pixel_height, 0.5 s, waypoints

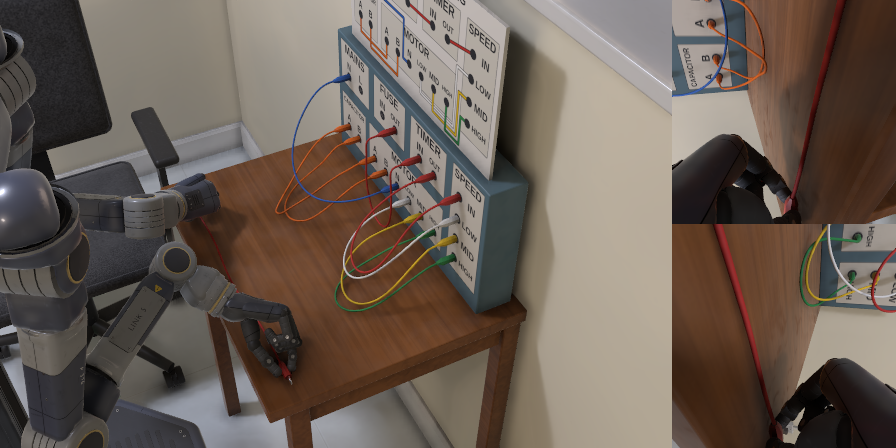R -123 1108 845, 33 64 -70, 91 -1 42, 1, tips 15 35 124, 16 60 126, 6 44 74, -10 40 66, -21 39 59. L -314 1108 1235, -32 64 70, -91 0 -42, 0, tips 16 -38 123, 16 -61 125, 6 -44 64, -10 -41 57, -21 -41 52. Base. Camera 1120, -2 69 73, 100 3 0

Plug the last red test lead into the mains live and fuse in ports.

R281360026499498501499t502514495i503485495m500500495r500500495l501501495 L192200026500502500500t501490497i502513496m500499499r499497499l500499499 B500500500
